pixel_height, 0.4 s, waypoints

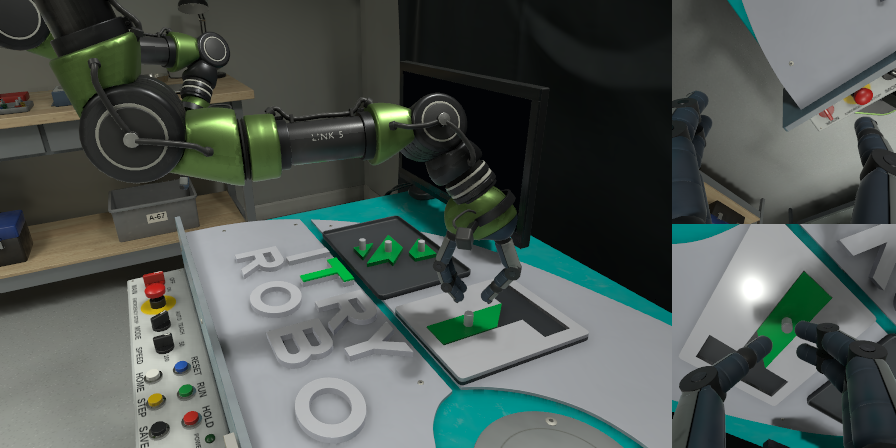R 174 384 591, 0 100 0, -92 0 40, 21, tips 0 -19 145, 12 18 147, -12 18 147. L -293 325 999, 0 100 0, -32 0 -95, 126, tips 0 75 145, 12 -74 147, -12 -74 147. Camera 459, -2 42 91, 100 5 0

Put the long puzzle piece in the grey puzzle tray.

R472297063500501500499t500501500i500500500m500499500 L203169134500499500500
